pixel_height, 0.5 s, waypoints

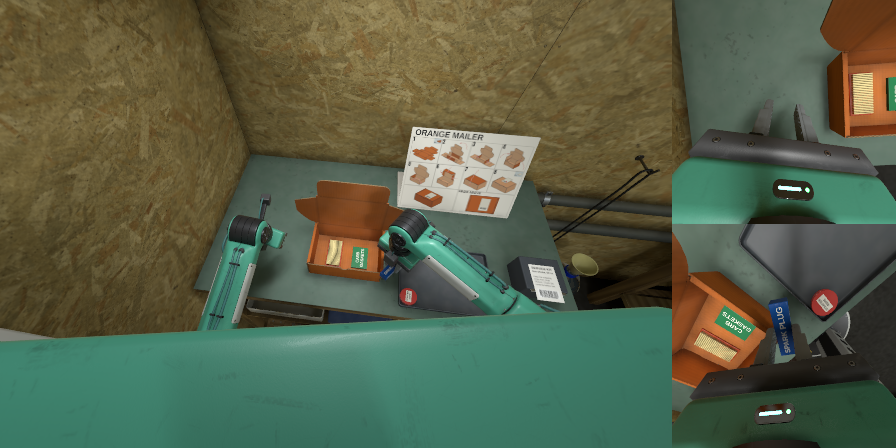R 171 735 319, 1 100 -1, 69 -2 -73, 24. L -192 716 413, 7 88 47, 93 12 -35, 31. Base. Head -3 58. Camera 852, 0 85 53, 100 0 0

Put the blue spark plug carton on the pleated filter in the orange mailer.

R339241114499430501495 L274234135 B500500500 E500500
